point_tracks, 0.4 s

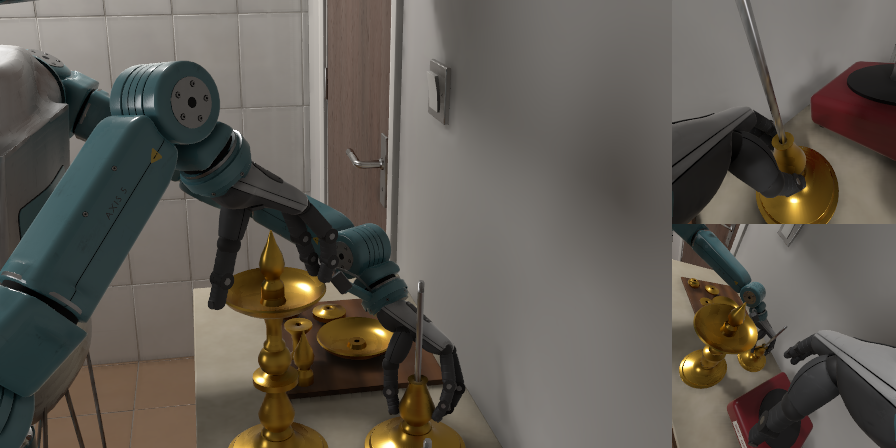R -66 57 797, 0 94 35, 79 -22 57, 96, tips 15 -12 123, 21 106 124, 4 106 125. L 105 235 1034, -12 98 -13, -97 -9 23, 40, tips 15 -18 125, 21 -73 126, 3 -72 126. Base. Camera 648, 0 -94 -35
0: (264.8, 164.0, 0.755)
1: (217.5, 296.3, 0.764)
2: (316.1, 266.1, 0.830)
3: (0.015, -0.012, 0.123)
4: (0.021, 0.106, 0.124)
5: (0.004, 0.106, 0.125)
10: (426.9, 312.9, 1.050)
11: (393.9, 402.9, 1.041)
12: (440.0, 409.5, 1.027)
13: (0.015, -0.018, 0.125)
14: (0.021, -0.073, 0.126)
15: (0.003, -0.072, 0.126)
base: (0.000, 0.000, 0.000)

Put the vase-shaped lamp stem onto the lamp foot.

0: (264.9, 163.9, 0.755)
1: (217.5, 296.2, 0.764)
2: (316.1, 266.1, 0.830)
10: (426.7, 313.3, 1.050)
11: (383.9, 401.8, 1.044)
12: (449.9, 411.4, 1.025)
13: (0.015, -0.005, 0.125)
14: (0.021, -0.088, 0.126)
15: (0.004, -0.087, 0.126)
